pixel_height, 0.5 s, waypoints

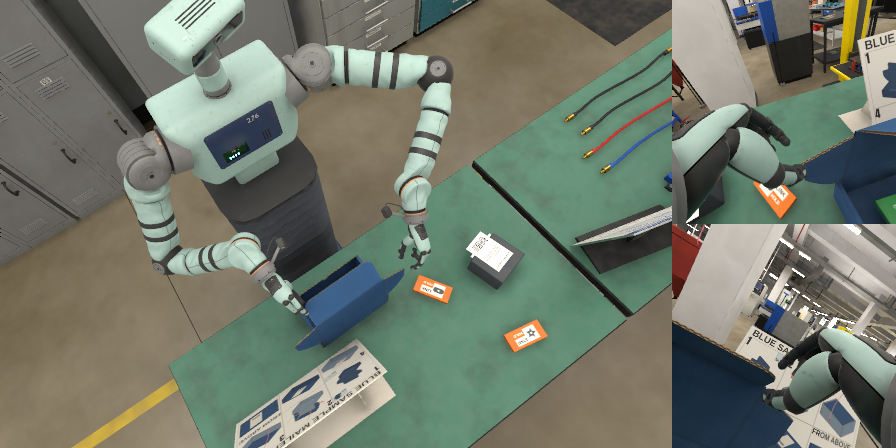R -193 1042 281, 51 81 -30, 36 -52 -78, 18, tips 12 18 104, 13 61 106, 5 36 62. L 77 1088 409, -41 85 -34, -67 -2 74, 17, tips 13 -18 104, 13 -59 105, 5 -36 62. Base. Camera 1320, -10 90 44, 99 11 0

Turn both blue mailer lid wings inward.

R288345230569491505499t500500500i500500500m500500500 L407261232499499500501t499500500i499499501m500500500 B500500500
